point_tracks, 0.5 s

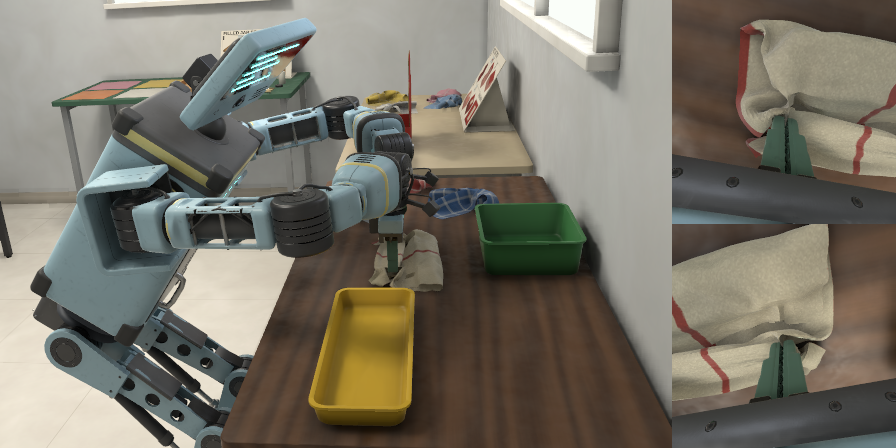R 119 86 1486, 6 93 36, -11 36 -92, 2. L 139 29 1646, 6 93 36, -13 36 -92, 2. Base. Camera 645, -6 -93 -35
0: (390.3, 210.2, 1.443)
1: (392.2, 261.9, 1.496)
2: (391.7, 266.3, 1.475)
10: (393.7, 186.1, 1.603)
11: (395.0, 237.2, 1.636)
12: (395.5, 233.5, 1.656)
base: (0.000, 0.000, 0.000)

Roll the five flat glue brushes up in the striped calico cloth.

0: (390.1, 210.1, 1.443)
1: (392.3, 259.0, 1.509)
2: (391.3, 269.2, 1.462)
10: (393.7, 186.1, 1.603)
11: (394.7, 239.7, 1.622)
12: (395.8, 231.1, 1.670)
